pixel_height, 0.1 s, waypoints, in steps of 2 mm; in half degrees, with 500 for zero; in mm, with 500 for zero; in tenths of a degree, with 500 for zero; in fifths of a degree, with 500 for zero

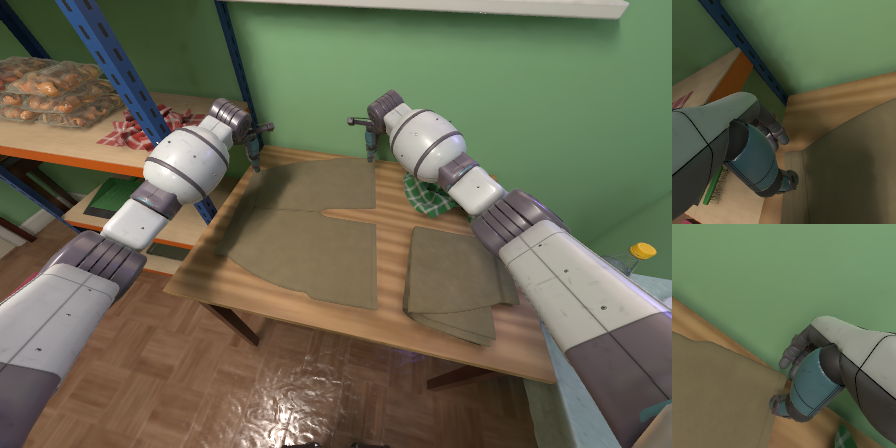R 133 549 792, 0 100 2, 11 -2 99, 42, tips 21 25 153, 30 91 155, 6 83 154. L -296 549 730, 0 100 0, 31 0 -95, 45, tips 21 -25 153, 30 -91 155, 6 -91 154. Base. Head 0 52. Camera 1386, 0 78 62, 100 0 0

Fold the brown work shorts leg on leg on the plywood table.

R369151416498499500505t499500500i500500499m500511501 L255161417500500500499t500500500i500500500m500500500 B500500500 E496499
